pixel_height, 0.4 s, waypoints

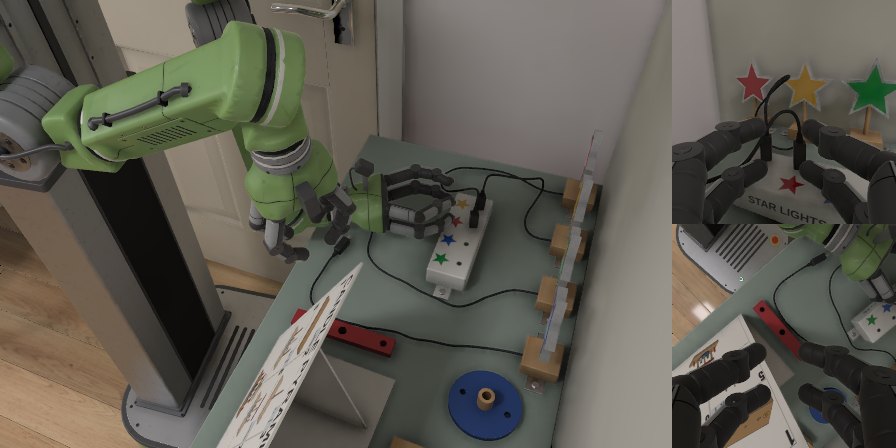R -72 544 469, 6 99 15, 87 -12 47, 23, tips 18 -21 147, 18 19 146, -18 19 146, -18 -19 146. L 120 703 661, 100 -1 -2, -2 3 -100, 26, tips 19 20 146, 18 -22 147, -18 -21 147, -18 21 147. Base. Camera 782, -5 75 66, 100 7 0

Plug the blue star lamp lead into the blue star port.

R308230207496449497501t500500500i500502500m500502500r500498500 L405159080513499505499t500500500i500501500m500500500r500500500 B500500500
